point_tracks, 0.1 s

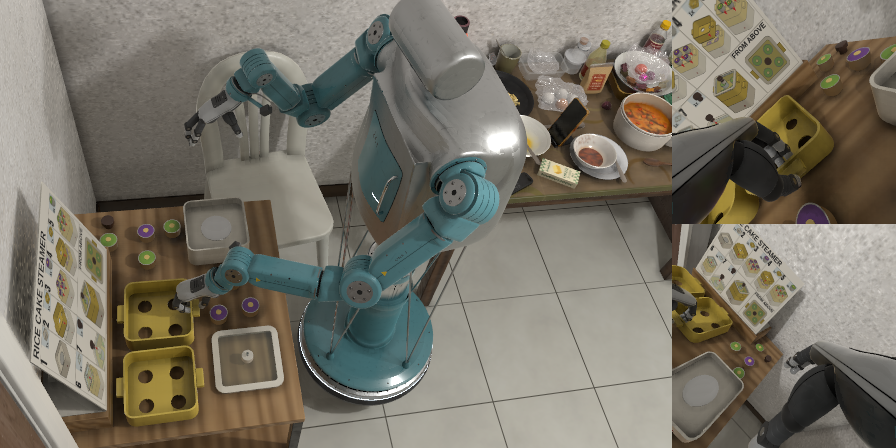R -295 -213 1737, -12 57 81, -95 17 -25, 96, tips 15 -12 123, 21 106 124, 4 106 125. L -346 199 1735, -11 57 82, 98 -7 18, 16, tips 16 -30 124, 24 -62 126, 6 -62 125. Base. Camera 1624, 12 -57 -81
0: (213.4, 101.2, 1.640)
1: (238.0, 132.7, 1.752)
2: (190.8, 139.4, 1.723)
3: (0.015, -0.012, 0.123)
4: (0.021, 0.106, 0.124)
5: (0.004, 0.106, 0.125)
10: (190.9, 280.0, 1.637)
11: (201.1, 303.9, 1.738)
12: (185.9, 305.2, 1.732)
13: (0.016, -0.030, 0.124)
14: (0.024, -0.062, 0.126)
15: (0.006, -0.062, 0.125)
base: (0.000, 0.000, 0.000)

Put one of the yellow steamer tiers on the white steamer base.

10: (191.0, 279.8, 1.637)
11: (197.9, 304.1, 1.736)
12: (188.9, 304.9, 1.732)
13: (0.017, -0.047, 0.119)
14: (0.023, -0.053, 0.123)
15: (0.006, -0.053, 0.121)
